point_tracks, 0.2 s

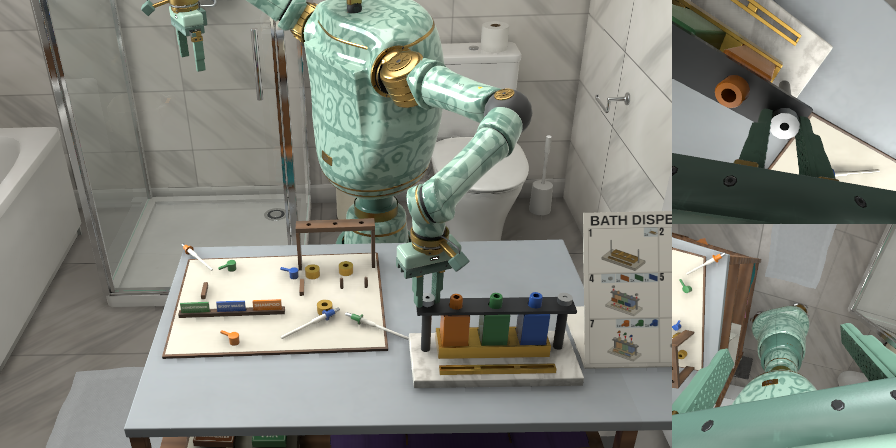R -348 -400 1830, 4 85 53, -47 -45 76, 110. L 173 140 1439, 3 85 53, -95 20 -26, 25. Base. Camera 1032, -3 -85 -53
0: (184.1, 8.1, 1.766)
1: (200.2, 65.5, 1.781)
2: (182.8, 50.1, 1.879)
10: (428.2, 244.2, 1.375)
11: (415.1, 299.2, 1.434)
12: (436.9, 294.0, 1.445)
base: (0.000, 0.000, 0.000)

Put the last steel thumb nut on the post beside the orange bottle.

0: (184.0, 8.2, 1.766)
1: (200.2, 65.6, 1.780)
2: (182.7, 50.2, 1.879)
10: (427.9, 244.6, 1.375)
11: (415.5, 296.6, 1.441)
12: (436.3, 297.2, 1.438)
